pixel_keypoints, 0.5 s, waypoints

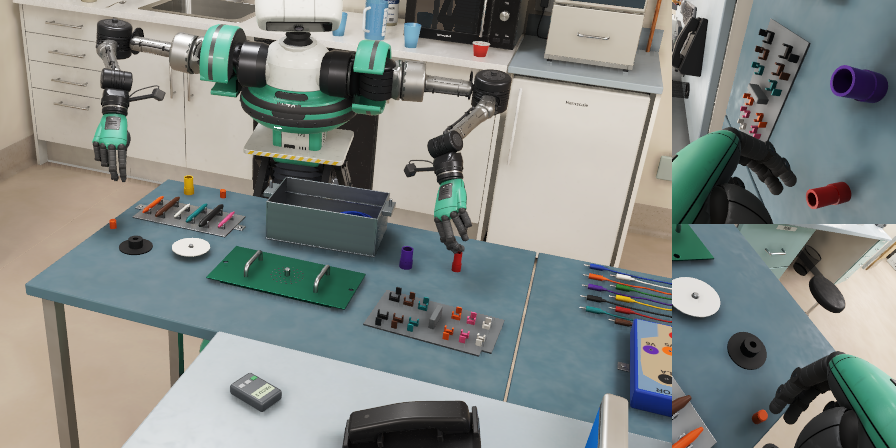R -514 -123 1915, -5 89 45, 7 46 -89, 25, tips 15 27 125, 24 67 126, 6 66 125, -10 40 66, -21 39 60. L 280 39 1802, 45 84 28, 43 -48 76, 34, tips 15 -22 124, 23 -71 126, 6 -72 125, -10 -40 66, -21 -39 60. Base. Camera 1750, 6 -89 -45

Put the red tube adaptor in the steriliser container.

R282351500287416502284429498t500500500i500501500m500500500r500500500l500500500 L610451504631518499615532503t500501500i500500500m500500500r500500501l500500500
